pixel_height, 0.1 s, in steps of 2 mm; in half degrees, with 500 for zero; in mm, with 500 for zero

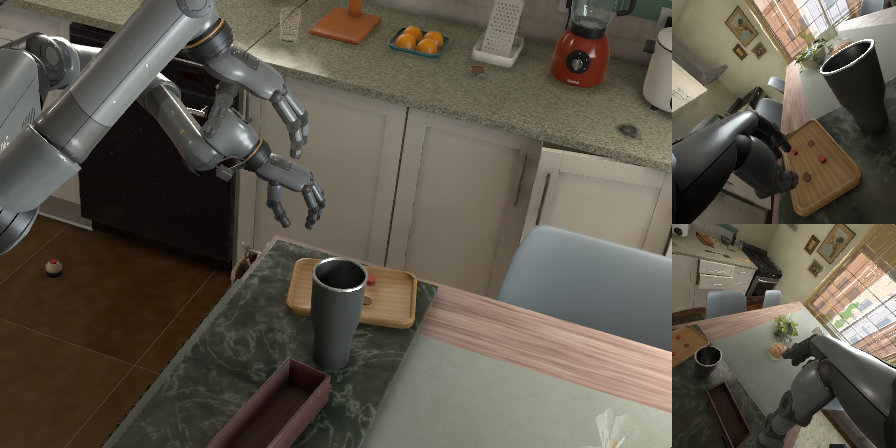R -52 657 1188, 0 100 0, 100 0 -5, 96, tips 17 -13 122, 29 106 124, 6 107 125, -18 107 121. L 22 1050 1577, 22 98 -2, -97 22 10, 28, tips 17 -24 123, 26 -69 125, 6 -69 125, -15 -70 121. Camera 2175, 5 55 83, 100 -9 0

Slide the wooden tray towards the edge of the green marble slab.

R253133759 L295242537500500498502t500501500i500499500m500500500r500500500
